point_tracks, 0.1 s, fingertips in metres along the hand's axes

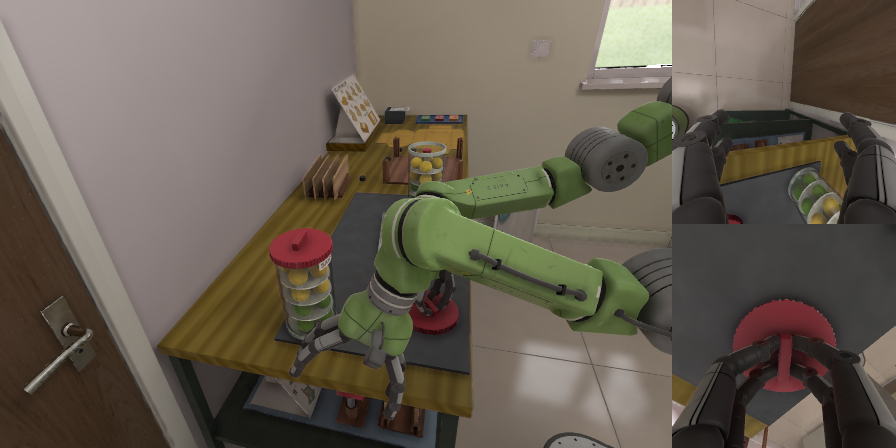R 211 181 849, 8 87 49, 90 -28 34, 8, tips 19 -10 146, 18 15 146, -18 11 146, -18 -13 146. L 14 222 536, -34 84 41, -92 -39 4, 125, tips 19 71 147, 18 -71 147, -18 -70 147, -18 70 147. Base. Camera 632, -8 -86 -50
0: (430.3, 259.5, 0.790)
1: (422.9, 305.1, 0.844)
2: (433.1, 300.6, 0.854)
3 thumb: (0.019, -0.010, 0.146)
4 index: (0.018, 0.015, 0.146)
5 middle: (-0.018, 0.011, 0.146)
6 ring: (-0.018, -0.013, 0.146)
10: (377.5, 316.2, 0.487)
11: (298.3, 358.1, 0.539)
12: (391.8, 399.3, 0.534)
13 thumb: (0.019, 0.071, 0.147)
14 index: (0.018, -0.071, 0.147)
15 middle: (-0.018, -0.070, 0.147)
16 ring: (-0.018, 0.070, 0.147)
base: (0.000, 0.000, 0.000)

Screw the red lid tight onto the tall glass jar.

0: (430.3, 258.1, 0.787)
1: (424.3, 303.2, 0.843)
2: (431.5, 300.1, 0.850)
3 thumb: (0.018, 0.021, 0.124)
4 index: (0.018, -0.030, 0.114)
5 middle: (-0.018, -0.034, 0.111)
6 ring: (-0.018, 0.032, 0.113)
10: (377.6, 316.2, 0.487)
11: (298.4, 358.0, 0.539)
12: (391.8, 399.2, 0.534)
13 thumb: (0.019, 0.070, 0.147)
16 ring: (-0.018, 0.071, 0.147)
